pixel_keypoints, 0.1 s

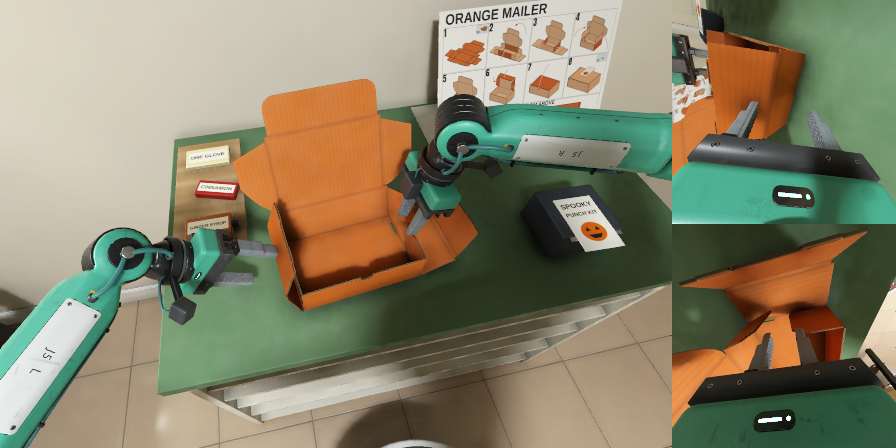R 135 -8 653, -19 61 77, 26 79 -56, 33. L -134 71 600, 73 13 68, -59 62 51, 74. Base. Camera 612, -1 -56 -83

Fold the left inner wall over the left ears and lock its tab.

R597423500566476500577509500 L357552505415579504441530496 B500500500
